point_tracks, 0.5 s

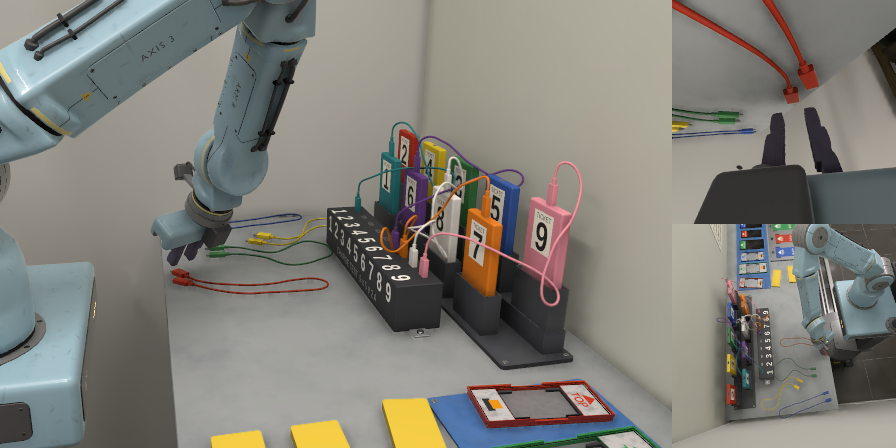R -227 44 1053, -43 68 59, -64 23 -73, 21. Base. Camera 1212, 3 -95 -31
0: (212.9, 197.0, 0.981)
1: (197.9, 248.1, 1.068)
2: (176.4, 255.0, 1.038)
base: (0.000, 0.000, 0.000)

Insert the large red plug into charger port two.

0: (220.2, 220.3, 0.985)
1: (198.8, 262.2, 1.075)
2: (177.8, 269.6, 1.045)
